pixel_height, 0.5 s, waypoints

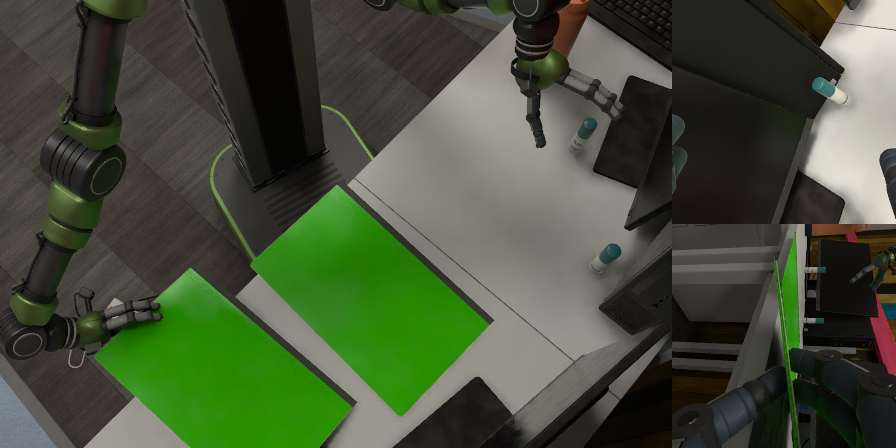R -389 1342 328, 95 16 29, 13 -98 12, 0, tips 0 -4 142, 12 9 146, -12 10 146. L 373 1100 592, 58 51 -64, -64 77 3, 126, tips 0 75 145, 12 -74 147, -12 -74 147. Camera 1378, -3 93 35, 100 3 0

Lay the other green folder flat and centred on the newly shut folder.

R151298107495500464500t500522486i500478489m500478489 L575124278500500500500
